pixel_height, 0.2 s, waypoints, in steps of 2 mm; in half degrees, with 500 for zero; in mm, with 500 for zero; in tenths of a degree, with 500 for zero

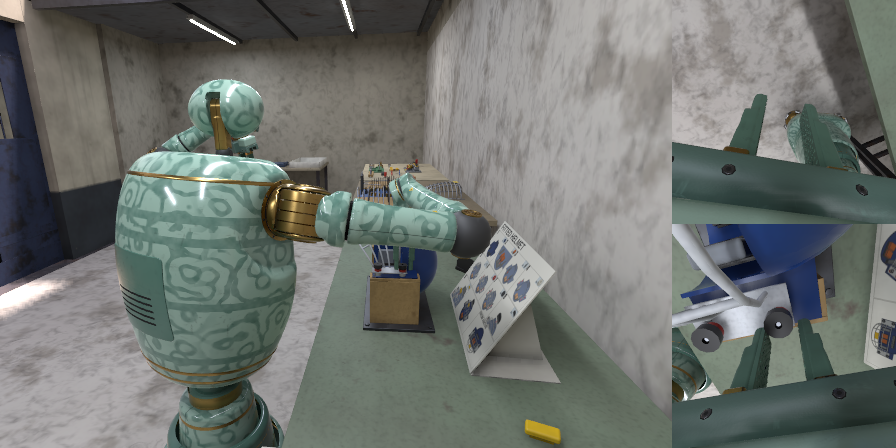R 180 381 985, 0 100 0, 99 0 -11, 28. L -312 157 1375, 18 97 18, 72 0 -69, 33. Base. Camera 1327, 0 26 97, 100 2 0

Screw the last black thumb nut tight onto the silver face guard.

R402261473500500500499 L250169585500500500500 B500500500
